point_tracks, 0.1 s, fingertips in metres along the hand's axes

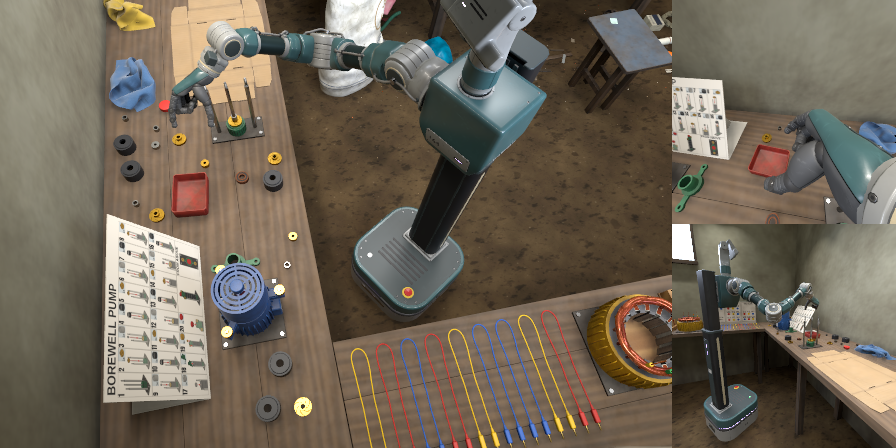R -372 -263 1186, 0 88 47, -100 2 -4, 53, tips 15 0 124, 15 93 126, 6 44 74, -10 40 66, -21 39 59. Base. Camera 2036, 3 -43 -90
0: (184.1, 73.4, 1.130)
1: (205.6, 121.2, 1.187)
2: (177.0, 121.6, 1.184)
3 thumb: (0.015, 0.000, 0.124)
4 index: (0.015, 0.093, 0.126)
5 middle: (0.006, 0.044, 0.074)
6 ring: (-0.010, 0.040, 0.066)
7 little: (-0.021, 0.039, 0.059)
base: (0.000, 0.000, 0.000)

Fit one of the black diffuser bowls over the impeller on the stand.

0: (196.1, 88.3, 1.111)
1: (217.1, 136.3, 1.168)
2: (188.3, 136.6, 1.166)
5 middle: (0.007, 0.044, 0.074)
